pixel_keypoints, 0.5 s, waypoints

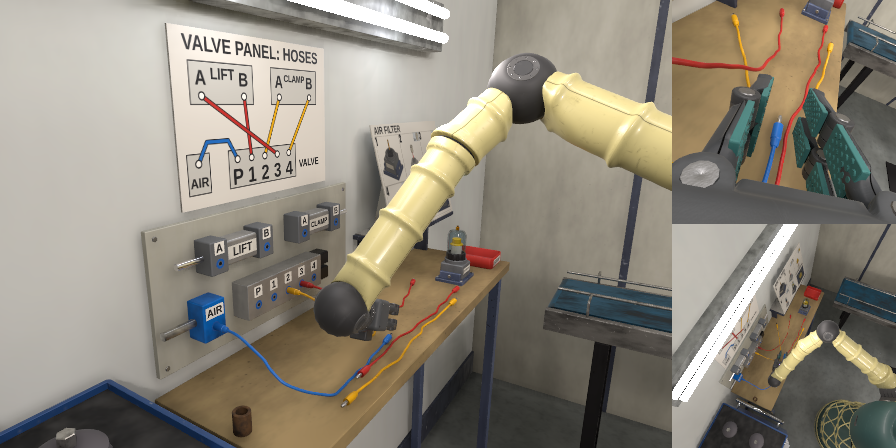R 95 186 961, 38 22 90, 91 9 -40, 32. Camera 485, 0 -97 -24

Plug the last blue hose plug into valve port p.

R525636504534635503557642502
